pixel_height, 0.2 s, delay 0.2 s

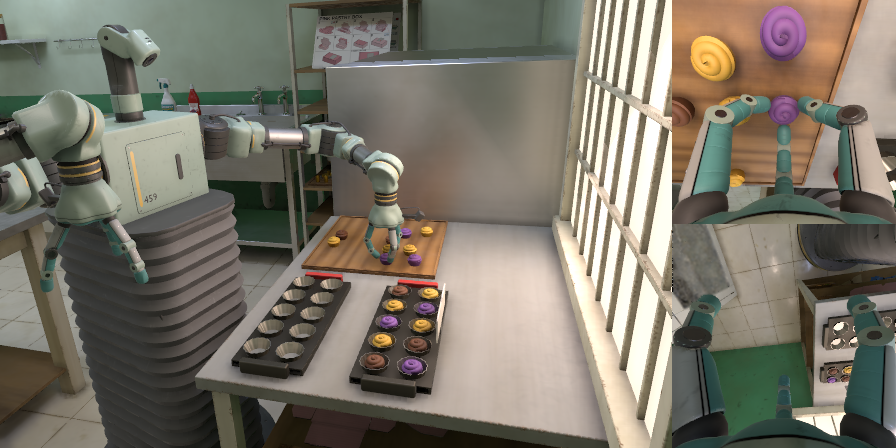R -398 344 757, 0 100 0, 81 0 59, 142, tips 0 -82 147, 71 41 147, -71 41 147. L 110 587 1299, 0 100 0, 29 0 -96, 36, tips 0 26 146, 23 -13 146, -23 -13 146. Base. Camera 623, -2 35 94, 100 5 0

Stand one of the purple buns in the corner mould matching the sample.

R102267279 L386253036500500500482t500497499i494504498m506504498 B500500500
